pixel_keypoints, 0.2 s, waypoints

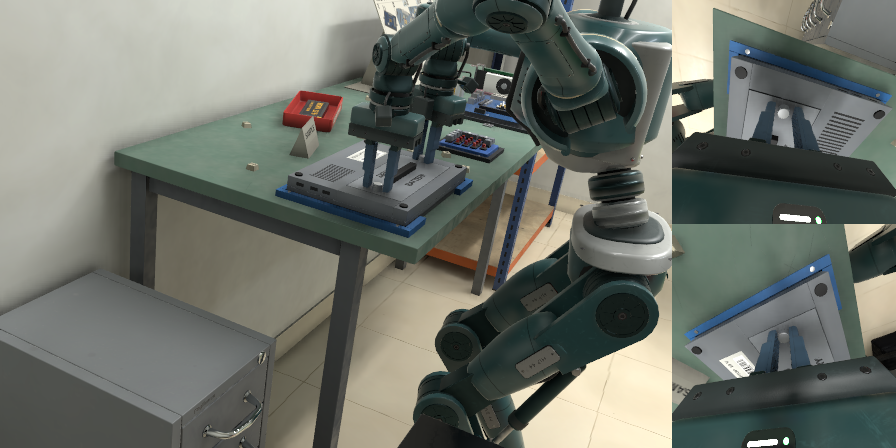R 165 -130 1403, -14 91 39, 75 35 -56, 16. L 69 -70 1228, -12 91 39, -91 -26 32, 25. Base. Camera 461, 12 -91 -39

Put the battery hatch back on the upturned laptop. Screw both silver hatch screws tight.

R598303500582392502590400498 L551331500535432503546441498 B500500500
